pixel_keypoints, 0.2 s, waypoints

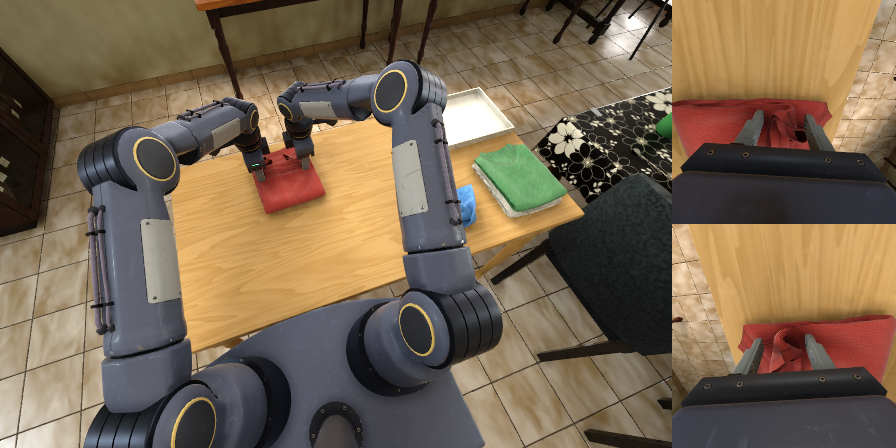R -101 -202 896, -5 35 93, 32 89 -32, 60. L -227 -162 874, -5 35 93, -33 -89 32, 58. Base. Camera 726, 0 -48 -88

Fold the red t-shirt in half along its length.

R462358504461379503468412505 L413376505418395506425431504
